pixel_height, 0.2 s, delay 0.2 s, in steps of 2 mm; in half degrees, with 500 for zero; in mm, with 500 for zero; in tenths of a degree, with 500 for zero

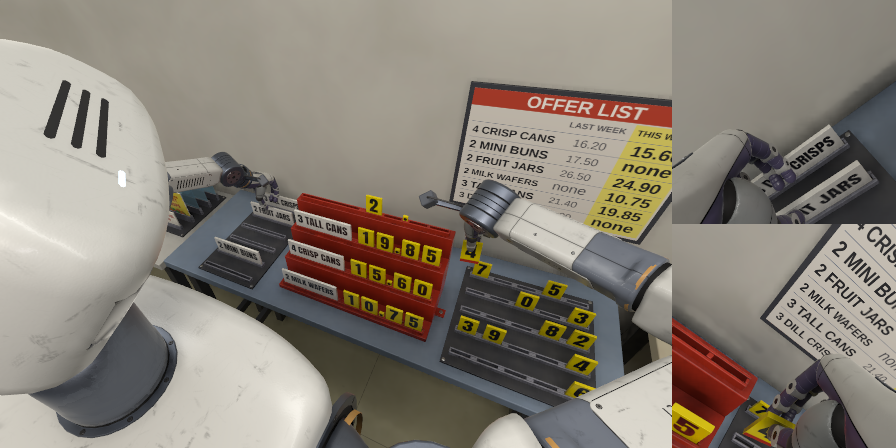R 252 559 529, 2 100 5, 44 -5 89, 2, tips 15 36 124, 24 52 126, 7 54 125, -10 41 59, -21 41 54. L -265 684 870, 2 100 3, -44 4 -90, 26, tips 15 -26 124, 23 -67 126, 7 -67 125, -10 -40 66, -21 -39 59. Base. Camera 1571, -5 67 74, 100 8 0

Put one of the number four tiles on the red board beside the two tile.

R432219529499500500498t501507498i499496498m499497499r500500500l500500500 L268201443500500500501t500500500i500500500m500499500r500500500l500500500
